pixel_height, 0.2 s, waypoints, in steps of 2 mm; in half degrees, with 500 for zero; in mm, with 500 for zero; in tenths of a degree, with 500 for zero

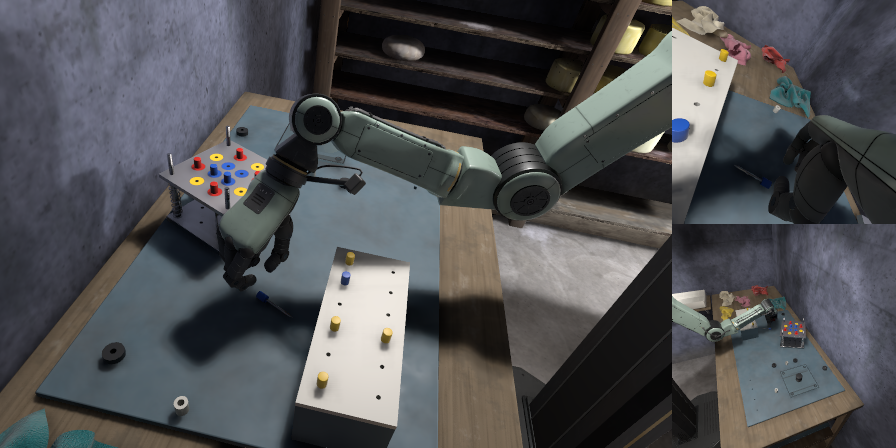R -58 546 482, 0 100 0, -65 0 -76, 10, tips 22 35 129, 23 77 131, 8 53 89, -13 49 80. Base. Camera 1493, 8 66 75, 99 -12 0

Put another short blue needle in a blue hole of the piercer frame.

R258290456501499500501t500499499i500501499m500500500r500500500 B500500500
